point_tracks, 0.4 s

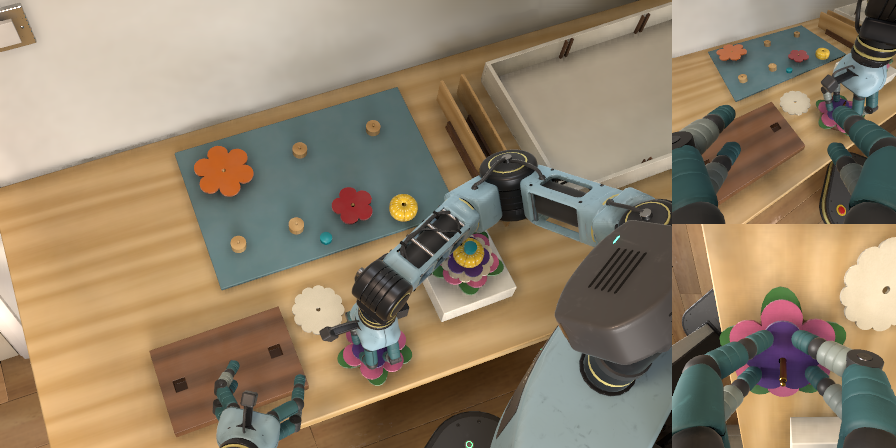R 57 198 1500, -4 47 88, -36 -83 42, 14, tips 19 -16 129, 19 14 129, -19 27 131, -19 -29 131. L -103 232 1303, 17 -52 84, 98 19 -7, 81, tips 19 49 131, 19 -49 131, -19 -49 131, -19 49 131. Base. Camera 1476, 3 -46 -89
0: (375.4, 315.2, 1.394)
1: (373.4, 351.5, 1.493)
2: (365.6, 333.2, 1.507)
3: (0.019, -0.016, 0.129)
4: (0.019, 0.014, 0.129)
5: (-0.019, 0.027, 0.131)
6: (-0.019, -0.029, 0.131)
10: (243.0, 444.6, 1.203)
11: (298.1, 391.3, 1.299)
12: (230.0, 376.8, 1.307)
13: (0.019, 0.049, 0.131)
14: (0.019, -0.049, 0.131)
15: (-0.019, -0.049, 0.131)
16: (-0.019, 0.049, 0.131)
base: (0.000, 0.000, 0.000)

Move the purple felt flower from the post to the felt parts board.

0: (375.6, 313.9, 1.388)
1: (371.9, 346.5, 1.490)
2: (367.3, 335.8, 1.499)
3: (0.018, -0.007, 0.126)
4: (0.019, -0.002, 0.122)
5: (-0.019, 0.003, 0.123)
6: (-0.019, -0.006, 0.124)
10: (243.0, 444.8, 1.203)
11: (298.2, 391.5, 1.299)
12: (229.8, 376.9, 1.307)
14: (0.019, -0.049, 0.132)
15: (-0.019, -0.048, 0.132)
